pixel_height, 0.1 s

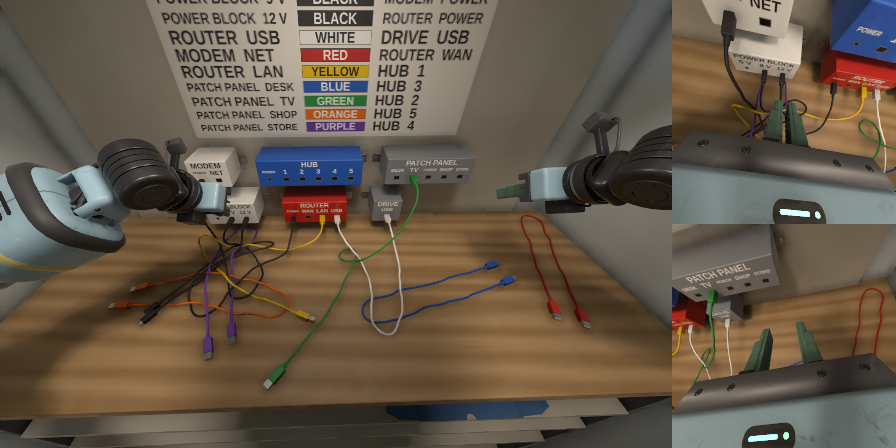R 351 258 402, -8 64 76, 100 1 10, 34. L -249 316 419, 5 77 64, 100 -2 -5, 6. Base. Head 0 40. Camera 480, 0 64 76, 100 0 0

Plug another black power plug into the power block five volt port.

R513192222500500500500 L210208185493528501494
